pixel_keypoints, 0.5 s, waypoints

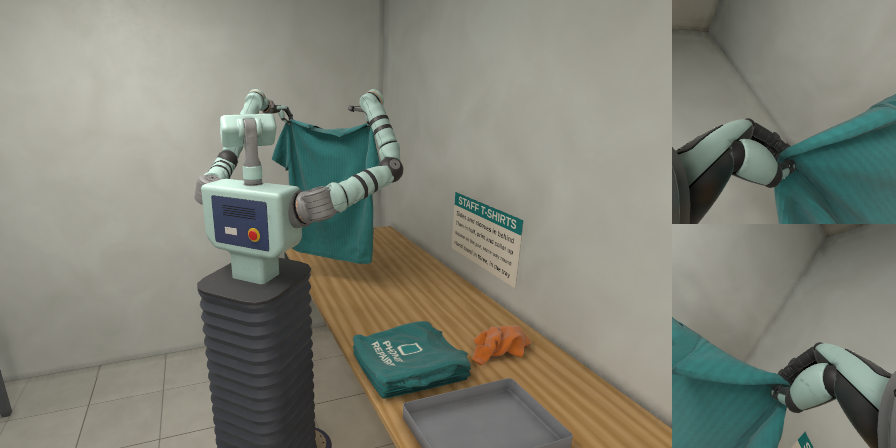R 141 -407 1888, -8 69 72, 33 -67 67, 0, tips 14 36 102, 18 46 105, 3 43 103. L -211 -459 2059, 45 76 47, -47 65 -60, 0, tips 14 -39 102, 19 -47 105, 4 -46 103. Base. Camera 960, -1 -95 -31

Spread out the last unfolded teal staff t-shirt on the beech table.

R542319498539358500540354500t501514493i499486494m501497499 L443317490456354491458350490t501488495i498511495m500503499 B500500500
